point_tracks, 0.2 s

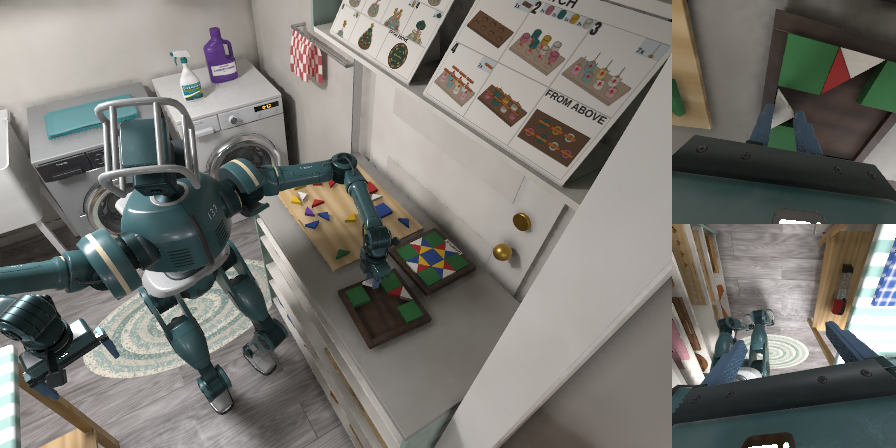R -509 300 804, 0 70 71, -70 51 -50, 110. L 119 183 1283, -1 69 72, 43 66 -62, 29. Base. Camera 1099, 0 -70 -72
0: (53.6, 342.4, 0.718)
1: (114.9, 349.7, 0.836)
2: (49.4, 394.4, 0.771)
10: (374.7, 256.2, 1.197)
11: (375.4, 285.3, 1.268)
12: (368.1, 274.0, 1.299)
base: (0.000, 0.000, 0.000)

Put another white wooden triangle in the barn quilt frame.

10: (374.2, 256.2, 1.199)
11: (375.2, 285.3, 1.270)
12: (368.1, 274.6, 1.300)
